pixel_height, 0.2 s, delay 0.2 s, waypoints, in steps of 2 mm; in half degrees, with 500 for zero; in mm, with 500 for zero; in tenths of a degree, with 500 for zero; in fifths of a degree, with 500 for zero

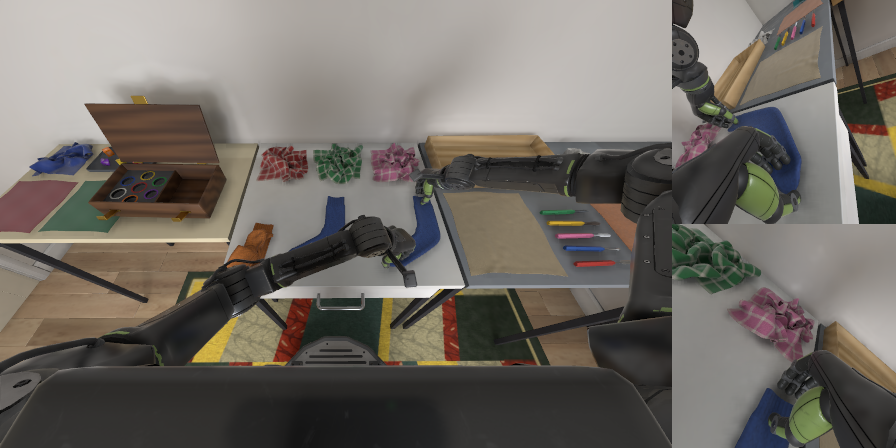R 284 560 503, -1 100 -1, 1 1 100, 32, tips 14 24 124, 21 70 125, 4 70 125, -12 71 122, -28 73 109. L 158 560 269, 0 100 0, -83 0 -55, 36, tips 15 -22 124, 21 -72 125, 4 -72 125, -12 -73 122, -27 -74 109. Base. Head 0 55. Camera 1361, 0 82 57, 100 0 0

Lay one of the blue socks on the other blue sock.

R420196399500500500501t500500500i500500500m500500500r500499500l500500500 L393260398500500500499t500500501i500500500m500499500r500500500l500500500 B500500500 E499500
